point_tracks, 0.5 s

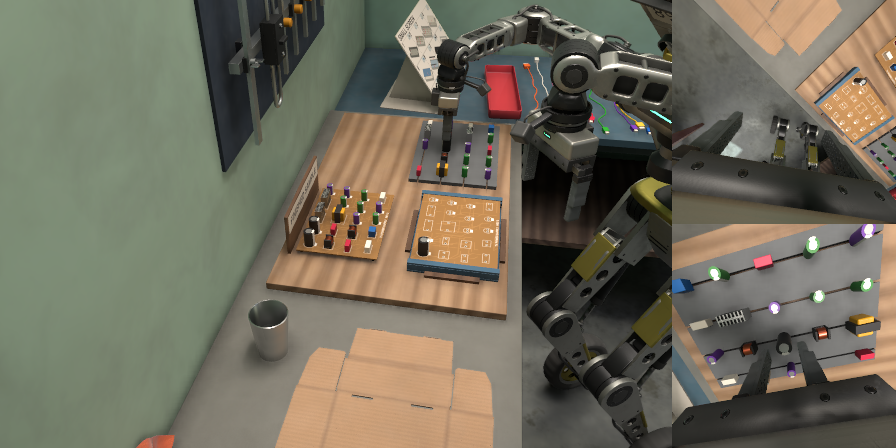R 288 -241 1663, 3 79 61, -23 60 -77, 38. L 335 -51 1008, 3 80 60, -32 -56 76, 110. Base. Camera 905, -3 -80 -60
0: (449.6, 87.4, 1.591)
1: (447.2, 124.8, 1.686)
2: (445.1, 135.6, 1.641)
10: (562.1, 122.8, 0.935)
11: (525.9, 170.1, 1.057)
12: (573.3, 213.7, 0.958)
base: (0.000, 0.000, 0.000)

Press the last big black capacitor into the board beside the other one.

0: (448.9, 97.1, 1.606)
1: (446.5, 133.6, 1.701)
2: (444.5, 144.6, 1.657)
10: (561.9, 122.8, 0.936)
11: (525.7, 170.1, 1.058)
12: (573.0, 213.7, 0.959)
